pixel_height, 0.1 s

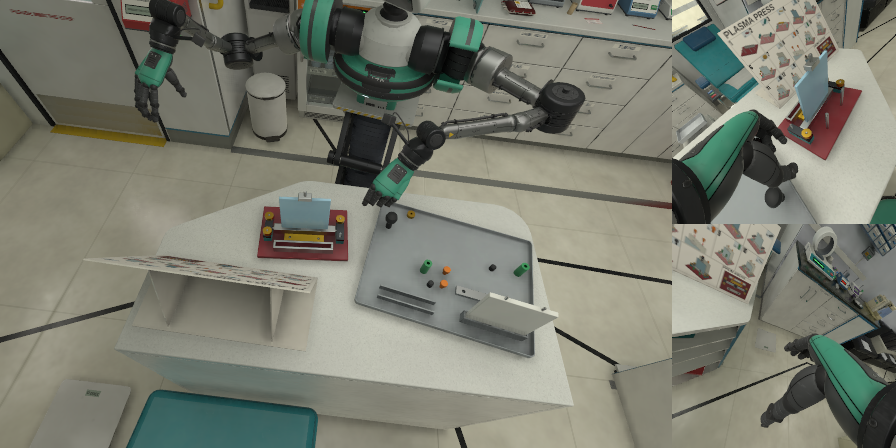R -406 646 794, 0 100 1, -45 1 -89, 96, tips 15 -12 123, 21 106 124, 4 106 125, -13 107 122, -28 104 102. L 151 734 582, -24 96 16, 55 0 83, 20, tips 16 -22 124, 15 -72 126, 6 -43 73, -10 -41 64, -21 -39 59. Base. Camera 868, 7 83 55, 100 -8 0

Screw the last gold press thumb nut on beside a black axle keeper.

R167104222t500500500 L385193132499532497500t500500500i500500500m500500500r500500502l500500501 B500500500
